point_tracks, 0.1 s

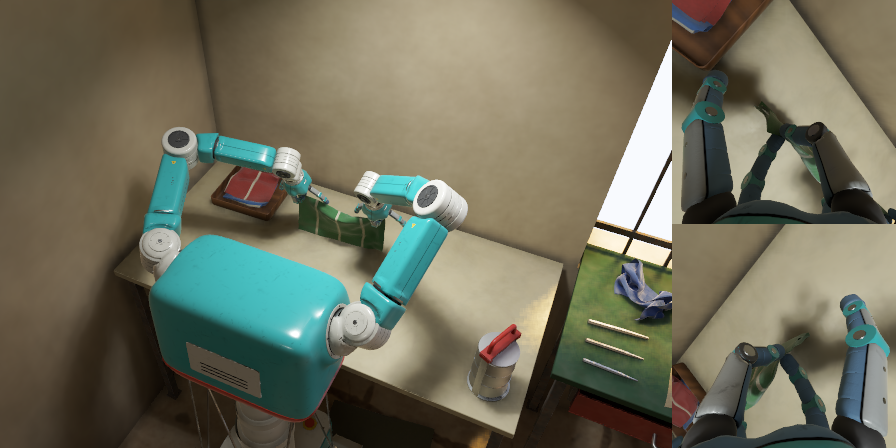R 131 -18 1843, 19 36 91, -37 89 -27, 0, tips 0 -8 121, 75 0 121, 0 4 119, -76 0 122. L -98 -90 1916, 18 36 92, 37 -89 28, 0, tips 0 3 121, 75 0 122, 0 -8 121, -76 0 121. Base. Camera 1460, 0 -71 -71
0: (374.2, 201.0, 1.733)
1: (380.9, 214.0, 1.846)
2: (378.5, 220.0, 1.840)
3: (0.000, -0.008, 0.121)
4: (0.075, 0.000, 0.121)
5: (0.000, 0.004, 0.119)
6: (-0.076, 0.000, 0.122)
10: (293.4, 176.8, 1.806)
11: (304.0, 190.7, 1.919)
12: (301.5, 196.4, 1.913)
13: (0.000, 0.003, 0.121)
14: (0.075, 0.000, 0.122)
15: (0.000, -0.008, 0.121)
16: (-0.076, 0.000, 0.121)
base: (0.000, 0.000, 0.000)

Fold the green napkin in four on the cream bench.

0: (374.5, 204.3, 1.745)
1: (381.4, 215.6, 1.858)
2: (379.1, 221.6, 1.853)
3: (0.000, 0.009, 0.109)
5: (0.000, -0.017, 0.103)
6: (-0.075, 0.000, 0.121)
10: (293.7, 179.9, 1.818)
11: (305.1, 192.4, 1.931)
12: (302.6, 198.2, 1.927)
13: (0.000, -0.013, 0.109)
14: (0.075, 0.000, 0.121)
15: (0.000, 0.016, 0.102)
16: (-0.076, 0.000, 0.122)
